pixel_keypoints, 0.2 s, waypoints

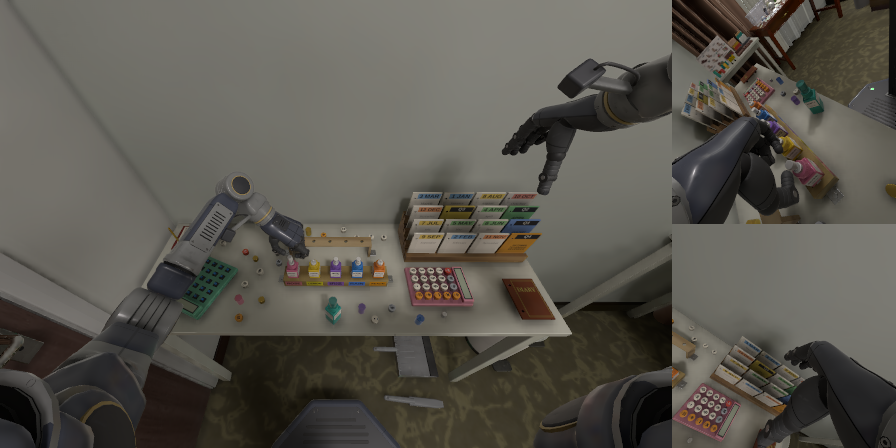R 342 -103 440, 0 67 74, 0 -74 67, 96, tips 15 -12 123, 21 106 124, 4 106 125, -13 107 122, -28 104 102. L -126 90 685, 1 67 75, -96 -19 18, 14, tips 17 -26 107, 17 -67 108, 7 -44 74, -10 -40 66, -21 -39 59. Base. Head 0 48. Camera 693, 0 -67 -74

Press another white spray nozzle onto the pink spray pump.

R735308499 L448504500448544501461549499t500500500i500500500m500500500r500500500l500500500 B500500500 E500500
